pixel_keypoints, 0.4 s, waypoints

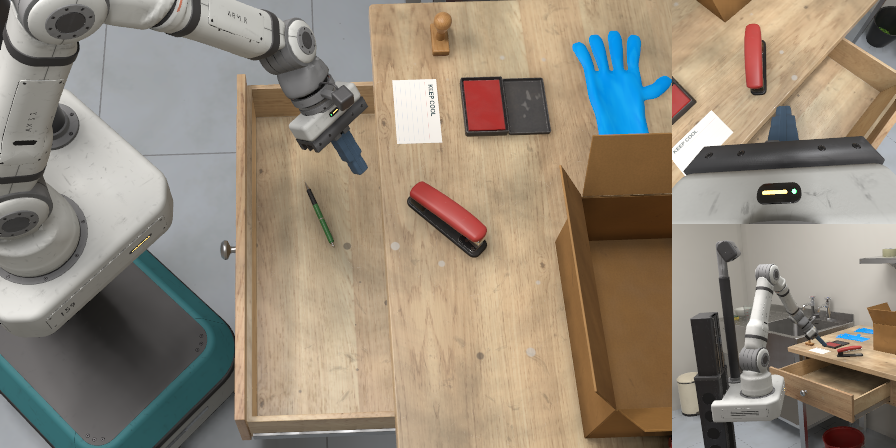R 33 -91 1478, 47 73 50, -67 66 -34, 0. Camera 1566, 0 -43 -90

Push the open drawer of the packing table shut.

R403289550446372548437384548
